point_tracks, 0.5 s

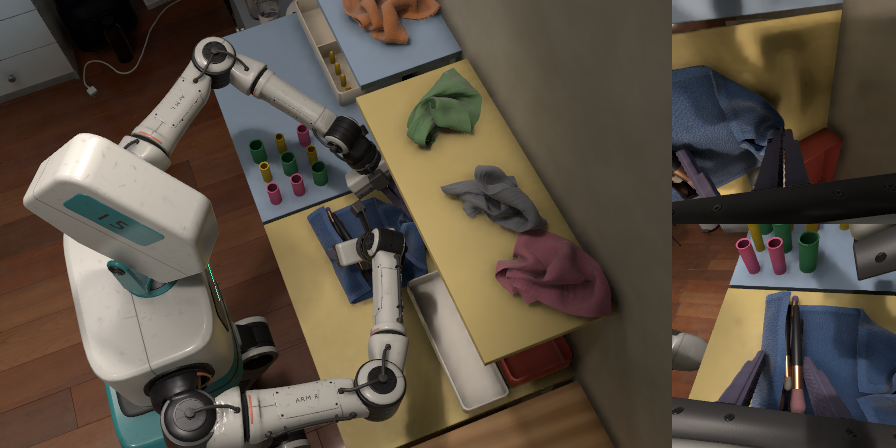R 23 58 1655, -29 7 96, 92 -27 29, 58. L 170 -30 1631, 60 59 54, 79 -54 -29, 4. Base. Camera 1515, -9 -47 -88
0: (362.1, 246.5, 1.541)
1: (329.3, 253.2, 1.644)
2: (360.7, 243.7, 1.667)
10: (380.7, 176.1, 1.566)
11: (415.6, 206.7, 1.628)
12: (406.8, 212.5, 1.634)
base: (0.000, 0.000, 0.000)

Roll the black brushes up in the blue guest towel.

0: (369.5, 243.0, 1.543)
1: (332.9, 250.4, 1.640)
2: (362.4, 243.1, 1.668)
10: (380.6, 176.1, 1.566)
11: (415.8, 206.4, 1.627)
12: (406.5, 212.7, 1.635)
